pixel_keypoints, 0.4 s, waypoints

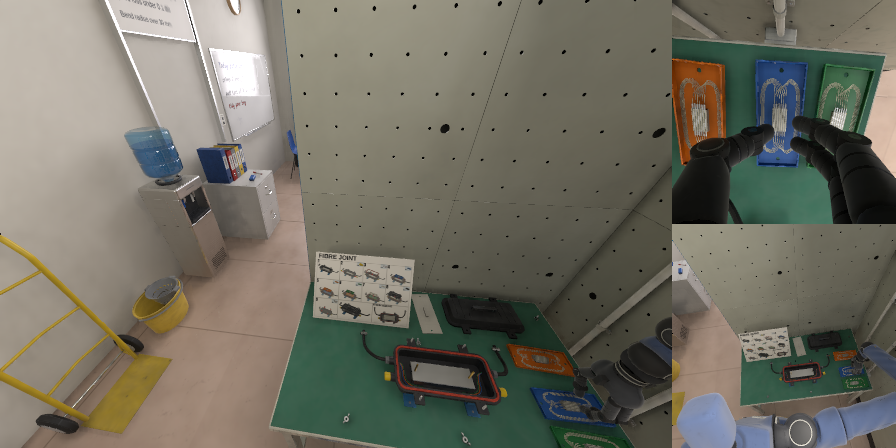R 773 547 691, 1 83 56, -12 56 -82, 21, tips 0 -24 177, 15 20 178, -15 20 178. Base. Camera 926, -1 -82 -57

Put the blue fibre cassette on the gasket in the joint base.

R774738499743753494752771505t500501501i500501500m500500500 B500500500
